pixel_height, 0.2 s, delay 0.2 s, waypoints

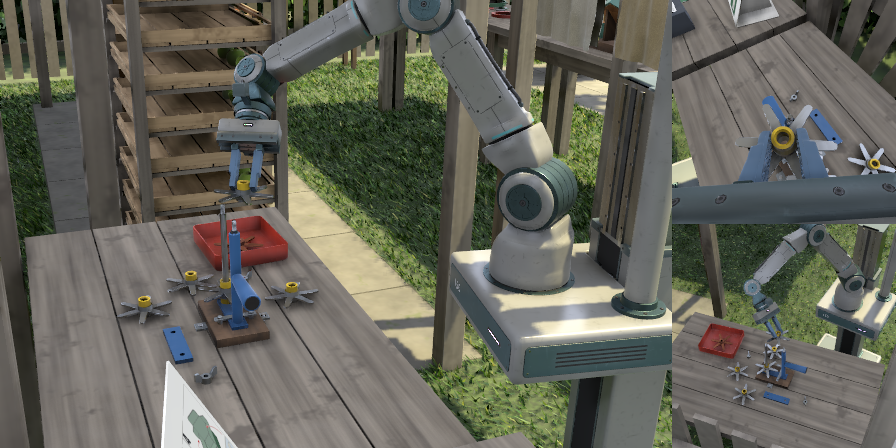R -162 510 1442, -7 71 -70, -100 0 10, 26. Camera 791, 0 38 93, 100 -1 0

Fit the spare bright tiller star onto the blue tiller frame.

R225182272500507500491
